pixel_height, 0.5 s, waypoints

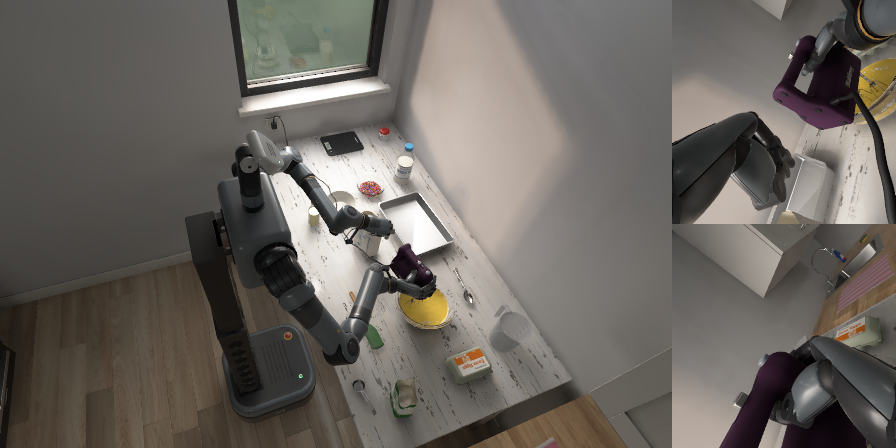R 431 1306 805, 79 -3 61, 61 6 -79, 27, tips 16 18 124, 25 63 123, 6 59 124, -16 81 120. L 281 1317 995, 41 86 30, -91 35 24, 0, tips 23 -43 81, 23 -47 124, 6 -44 75, -13 -41 67. Base. Camera 1552, 5 78 62, 100 -6 0

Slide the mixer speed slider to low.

R434283248501500502486t508533493i498479493m500496499r497494500 L385235236500500500500t500499500i500498501m500500500r501500501 B500500500
